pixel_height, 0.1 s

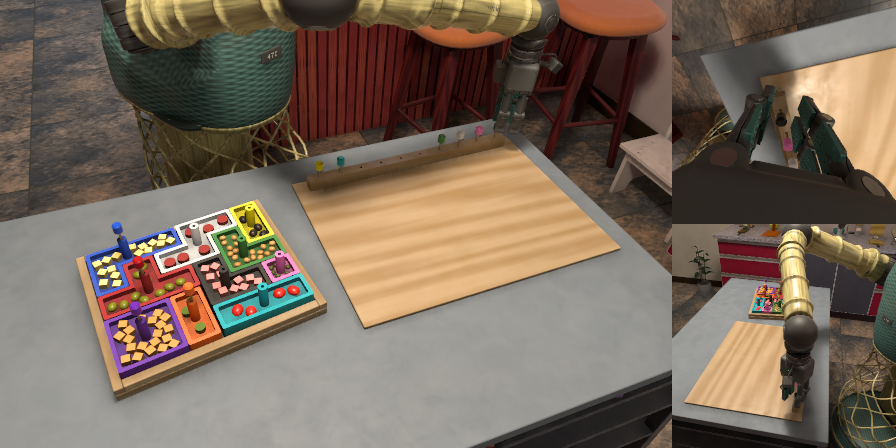R 381 669 1040, -1 100 0, -14 0 -99, 32. Base. Camera 748, 1 69 73, 100 -2 0

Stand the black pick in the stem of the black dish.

R505120075500500500500 B500500500
